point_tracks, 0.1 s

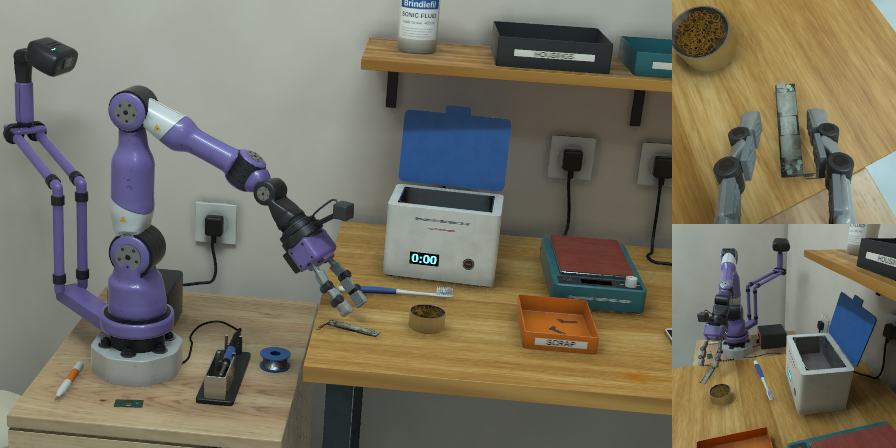R 22 118 1692, 59 80 -10, -49 25 -84, 34. Camera 1432, 6 -95 -31
0: (303.3, 237.0, 1.704)
1: (358.0, 295.6, 1.714)
2: (341.1, 306.6, 1.669)

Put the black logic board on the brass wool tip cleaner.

0: (300.0, 248.6, 1.709)
1: (354.1, 307.2, 1.719)
2: (337.6, 318.3, 1.675)
